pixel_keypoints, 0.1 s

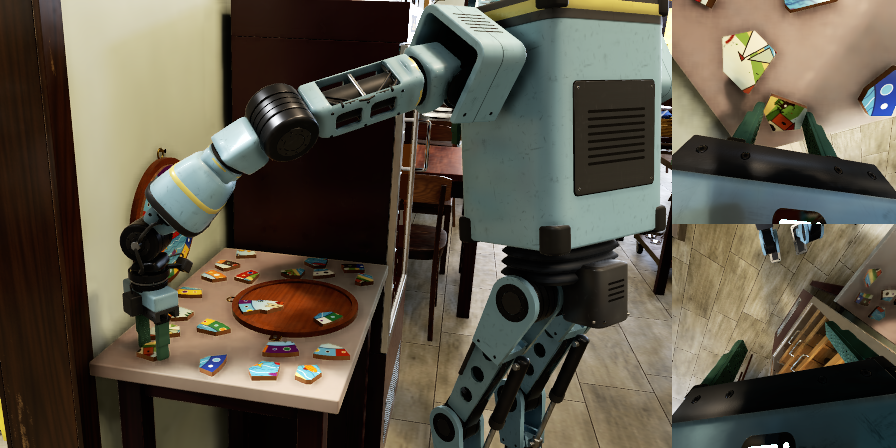R 346 -216 1540, -4 95 30, -84 13 -52, 110. L -332 222 1112, -3 95 30, 71 23 -66, 53. Base. Camera 569, 4 -95 -30

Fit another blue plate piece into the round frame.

R641298500 L314588500327689501309669498 B500500500
